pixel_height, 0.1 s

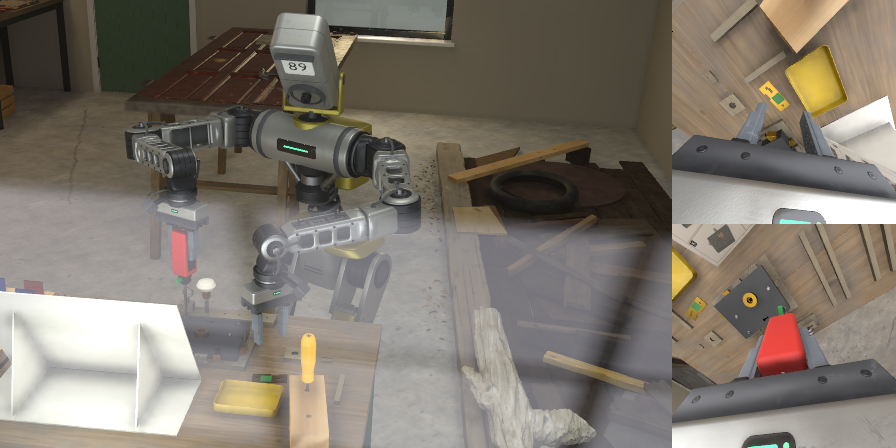R -316 808 1704, 0 100 0, -87 0 50, 42. L -107 896 1504, 0 100 0, -80 0 -60, 48. Base. Camera 1027, 1 39 92, 100 -3 0

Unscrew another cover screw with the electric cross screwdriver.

R183256204500500499490 L269334130500500500500 B500500500
